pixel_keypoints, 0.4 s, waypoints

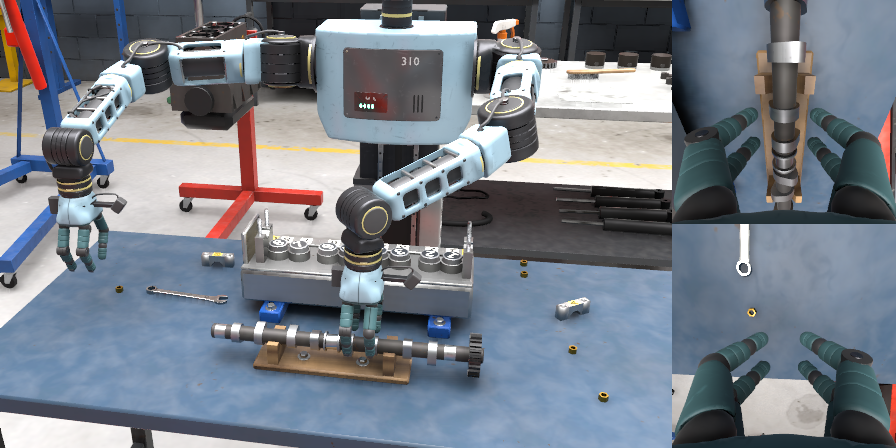R -470 64 1358, 0 91 41, -11 41 -90, 32, tips 18 -24 131, 19 24 131, -19 24 131, -19 -24 131. L 42 183 1177, 0 91 42, -19 41 -89, 54, tips 19 35 131, 19 -35 131, -19 -35 131, -19 36 131. Base. Camera 1516, -1 -91 -41

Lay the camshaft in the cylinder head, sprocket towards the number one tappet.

R242462500257541498247558502t500500500i500500500m500500500r500500500 L526583506521698504528659507t500500500i500500500m500500500r500500500 B500500500
